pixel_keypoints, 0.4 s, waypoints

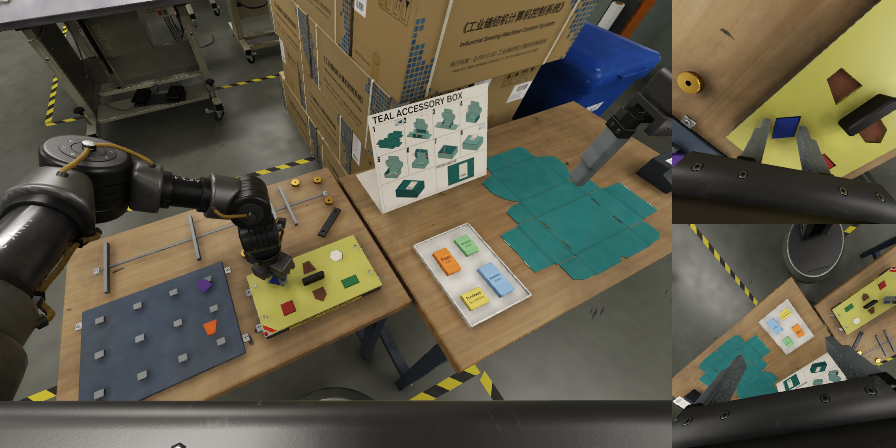R 362 -62 362, 0 58 81, -100 0 0, 110. L -157 140 773, 0 58 81, 87 40 -29, 38. Base. Head 0 54. Camera 743, 0 -58 -81

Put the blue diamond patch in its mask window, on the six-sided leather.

R881280502 L431542493448584494431569494 B500500500
